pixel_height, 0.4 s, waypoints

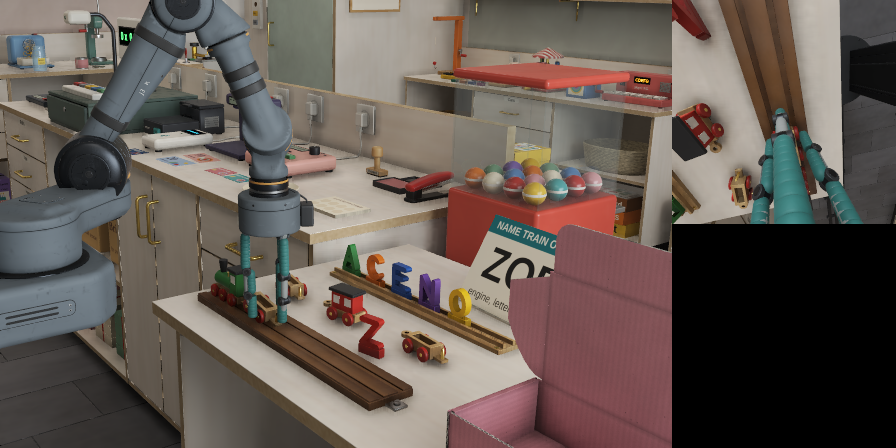R -103 531 1331, 1 100 0, -40 1 -92, 47. Base. Camera 572, 0 28 96, 100 -1 0

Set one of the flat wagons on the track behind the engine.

R270303048496500498491 B500500500
